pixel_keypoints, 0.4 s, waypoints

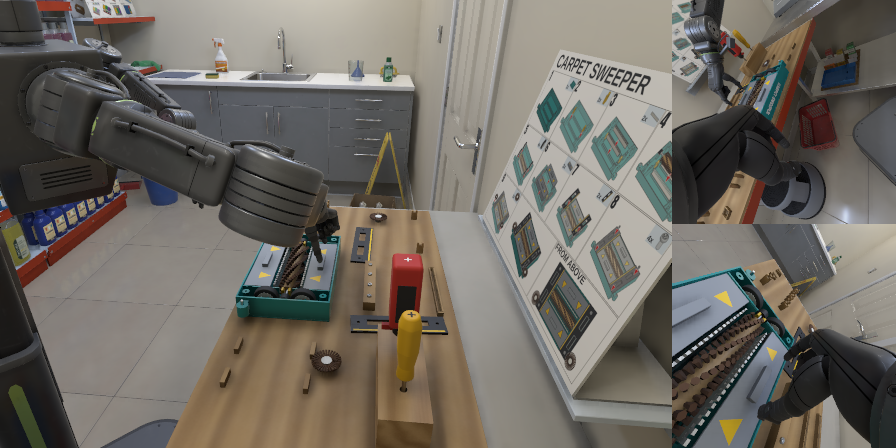R -30 50 925, 22 88 41, 11 -44 89, 44, tips 13 1 105, 13 78 105, 5 37 62, -9 34 55, -18 34 49. L -343 -55 1086, -2 90 44, -65 -34 68, 12, tips 13 -22 104, 13 -57 105, 5 -37 63, -8 -34 55, -18 -33 50. Base. Camera 548, 1 -90 -44

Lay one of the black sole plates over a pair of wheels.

R492424552490511545508493538m500500500r500500501l500500500 L356396500360464498364468502t500500500i500500500m500500500r500500500l500500500 B500500500
